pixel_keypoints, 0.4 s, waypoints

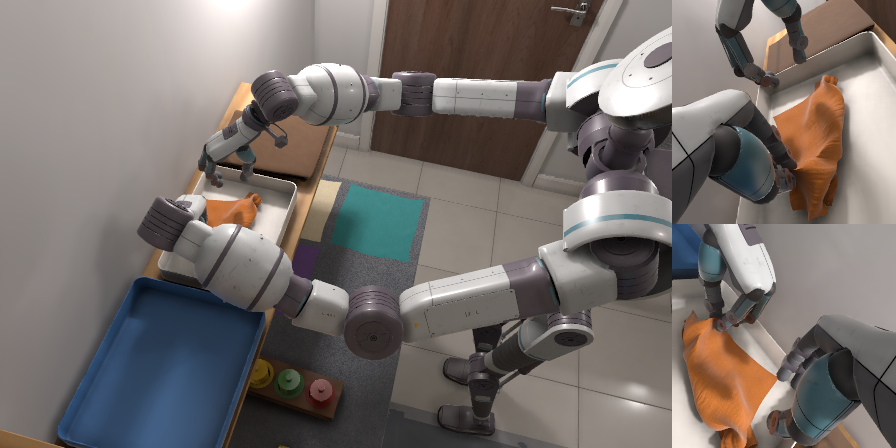R -252 -113 1403, -5 58 81, -98 13 -16, 40, tips 21 28 153, 30 88 155, 6 88 155. L -316 32 1348, -4 57 82, 6 82 -57, 0, tips 21 -47 153, 30 -63 154, 6 -60 154. Base. Camera 1522, 4 -58 -82

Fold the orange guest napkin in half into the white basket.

R390377500409426501381432500t500500500i500500500m500500500 L355467493363518493362508493t504469487i498519491m501510495 B500500500
